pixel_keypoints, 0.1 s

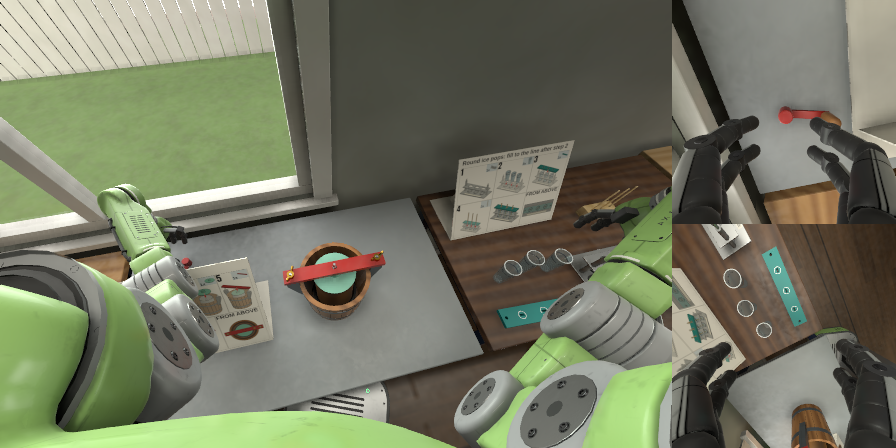R 560 57 579, 0 54 84, -24 82 -52, 118, tips 18 -67 147, 18 67 147, -18 67 147, -18 -66 147. L -523 86 873, 1 55 83, -3 83 -55, 56, tips 19 36 146, 18 -36 147, -18 -36 146, -18 36 147. Base. Head 9 57. Camera 876, 0 -54 -84

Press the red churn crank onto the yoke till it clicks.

R812492500750497503767584497t500500500i500500500m500500500r500500500 L318515524334560520343525524i500501500m500500500r500501500 B500500500
